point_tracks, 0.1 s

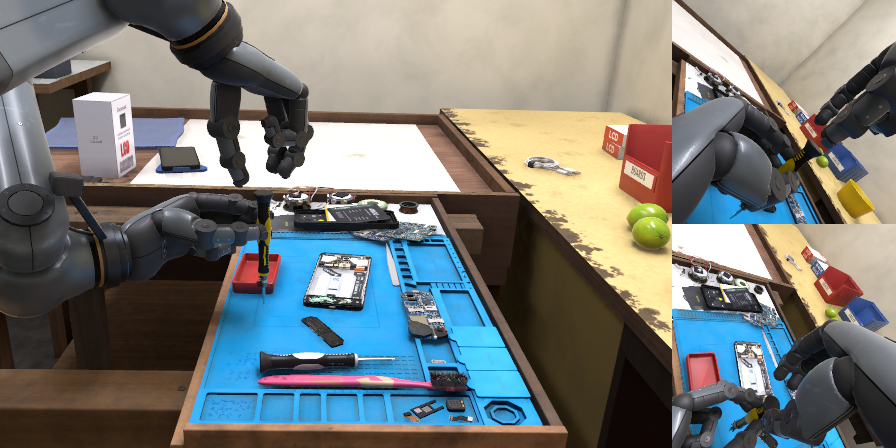R -78 -60 643, 1 92 39, 72 -28 64, 31, tips 17 23 124, 26 71 125, 6 71 124, -13 40 66. L -85 5 662, 99 10 -2, -6 40 -91, 9, tips 18 -37 122, 25 -63 124, 6 -62 124, -14 -43 56. Camera 353, 3 -93 -36
0: (251.8, 44.3, 0.597)
1: (238.4, 170.4, 0.627)
2: (278.3, 159.6, 0.660)
3: (0.017, 0.023, 0.124)
4: (0.026, 0.071, 0.125)
5: (0.006, 0.071, 0.124)
6: (-0.013, 0.040, 0.066)
10: (142.8, 215.5, 0.665)
11: (252.4, 233.1, 0.649)
12: (257.4, 221.8, 0.675)
13: (0.018, -0.037, 0.122)
14: (0.025, -0.063, 0.124)
15: (0.006, -0.062, 0.124)
16: (-0.014, -0.043, 0.056)

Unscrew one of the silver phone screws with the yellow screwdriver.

0: (254.5, 63.0, 0.602)
1: (241.4, 187.0, 0.633)
2: (280.4, 175.5, 0.665)
5: (0.006, 0.070, 0.125)
10: (142.8, 215.4, 0.665)
11: (253.2, 231.2, 0.653)
12: (256.6, 223.4, 0.671)
13: (0.019, -0.049, 0.118)
14: (0.024, -0.056, 0.122)
15: (0.006, -0.055, 0.121)
16: (-0.013, -0.042, 0.057)
